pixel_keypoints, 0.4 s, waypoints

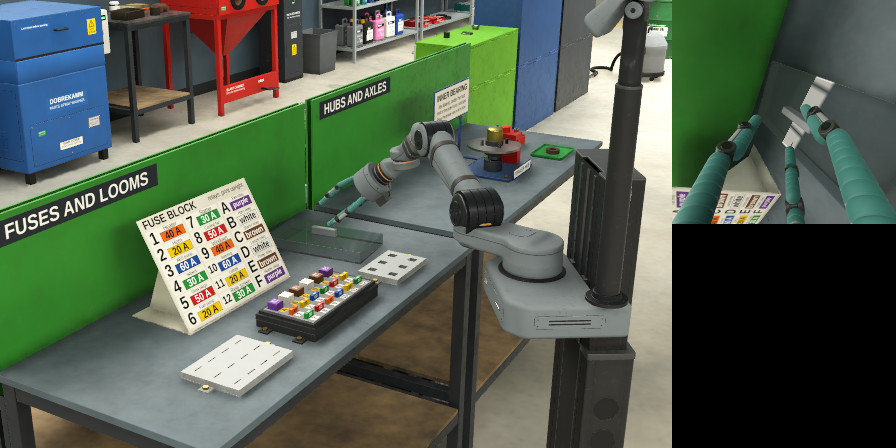R -12 -32 2811, -69 53 49, 64 13 76, 70. Base. Camera 1875, 0 -94 -35

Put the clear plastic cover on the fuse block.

R515461506481490512495494503 B500500500
